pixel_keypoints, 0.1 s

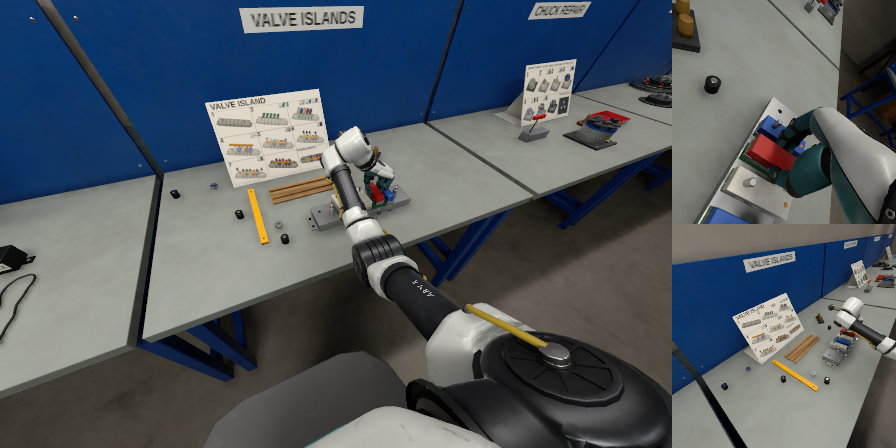R 134 -118 769, -1 67 75, 91 -30 28, 22, tips 16 29 124, 23 67 125, 6 66 125, -10 43 56, -22 42 51. Base. Head -23 46. Camera 571, 2 -67 -74

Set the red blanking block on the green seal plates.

R543403505534450507541447502t502525491i498486496m499487495r500500500l500500500 B500500500
